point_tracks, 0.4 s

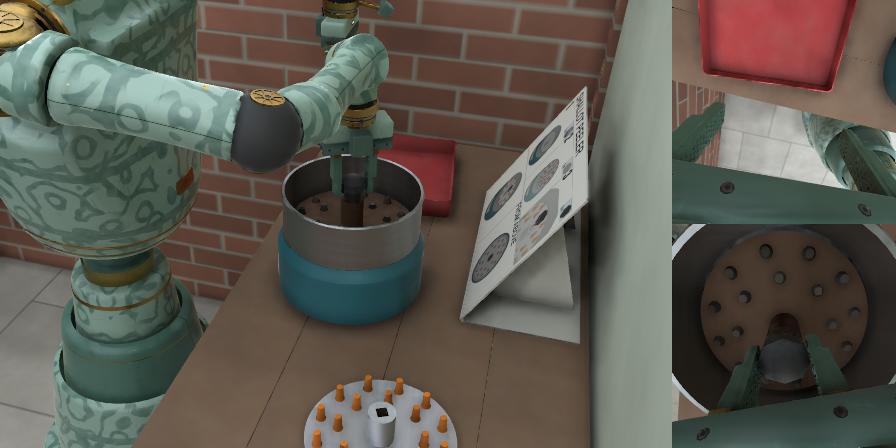R 27 -62 1178, -2 83 56, 97 -13 22, 42. L 7 -296 1432, -1 83 56, -26 54 -80, 110. Base. Camera 803, 2 -83 -56
0: (354.2, 117.8, 1.110)
1: (333.3, 187.1, 1.171)
2: (370.2, 182.6, 1.185)
10: (339.5, 13.2, 1.365)
11: (329.9, 86.1, 1.380)
12: (346.5, 61.3, 1.484)
base: (0.000, 0.000, 0.000)

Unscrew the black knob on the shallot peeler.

0: (354.5, 117.8, 1.111)
1: (346.9, 192.8, 1.157)
2: (357.1, 177.4, 1.198)
10: (339.7, 13.3, 1.365)
11: (330.1, 86.2, 1.381)
12: (346.7, 61.4, 1.485)
